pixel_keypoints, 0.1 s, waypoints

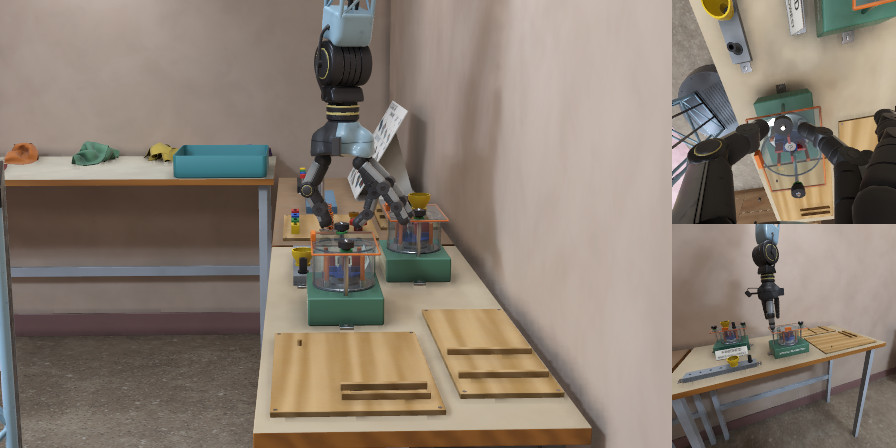R 12 -14 1741, 0 98 19, 98 4 -20, 38, tips 0 -32 176, 30 117 163, 0 29 178, -30 117 162. Camera 484, 0 -98 -20

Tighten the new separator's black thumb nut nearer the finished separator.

R506391501488488497523488505t500500500i500504497m500500500r500503498
